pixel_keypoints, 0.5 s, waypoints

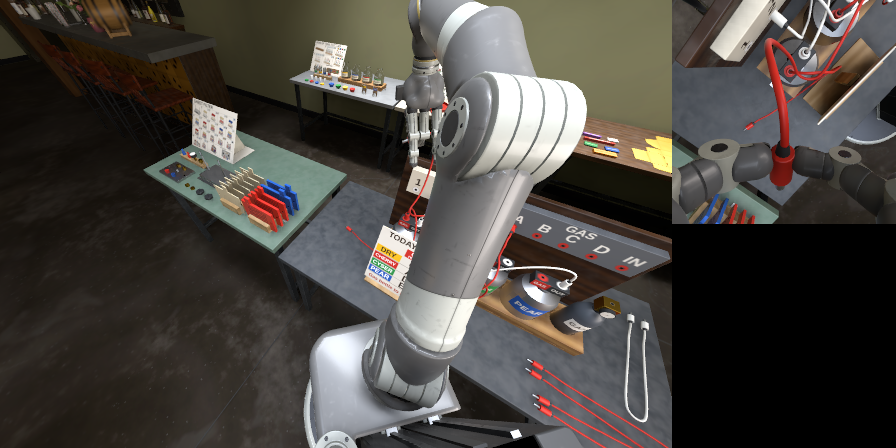R 232 -249 661, 13 64 76, 6 76 -65, 11, tips 0 -19 157, 30 108 170, 0 15 159, -30 100 174. Base. Camera 1669, 0 -64 -77

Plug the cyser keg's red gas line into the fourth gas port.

R589297465581363464582369474t500513493i500500499m500479487r500500500 B500500500
